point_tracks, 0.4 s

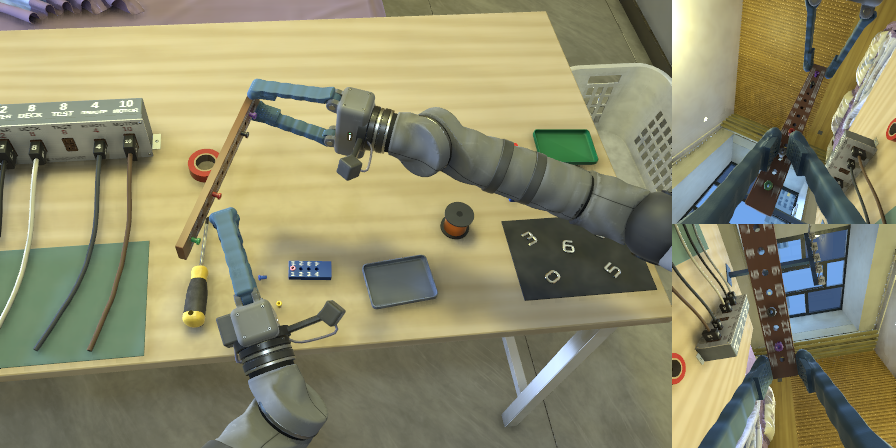R -109 -177 936, -96 -25 10, 5 -54 -84, 29. L -140 -2 825, -33 -91 25, -1 27 96, 8. Camera 942, 5 -54 -84
0: (339.9, 119.7, 0.923)
1: (260.5, 111.8, 0.956)
2: (258.9, 88.3, 0.915)
10: (252.6, 310.6, 0.795)
11: (226.6, 224.4, 0.839)
12: (223.2, 218.4, 0.812)

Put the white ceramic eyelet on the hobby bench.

0: (340.1, 119.6, 0.923)
1: (260.6, 108.7, 0.951)
2: (259.4, 91.2, 0.921)
10: (255.0, 311.5, 0.794)
11: (229.1, 225.4, 0.839)
12: (225.4, 219.4, 0.812)
